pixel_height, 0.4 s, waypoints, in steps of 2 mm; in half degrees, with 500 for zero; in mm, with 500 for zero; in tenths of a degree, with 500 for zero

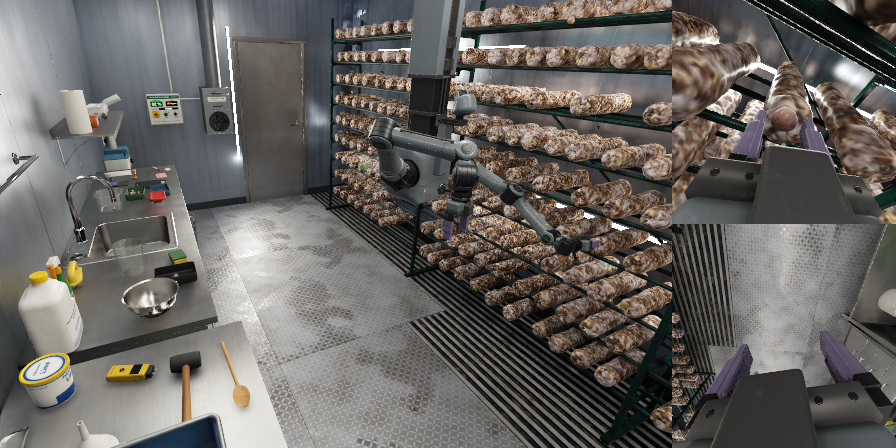R 433 554 1180, 0 100 0, -74 0 -67, 94. L 1295 817 1646, 90 8 43, 44 -24 -87, 48. Base. Camera 1823, 1 41 91, 100 -2 0

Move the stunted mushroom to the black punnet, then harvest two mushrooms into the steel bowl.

R454231634 L592241502500500500500 B500500500
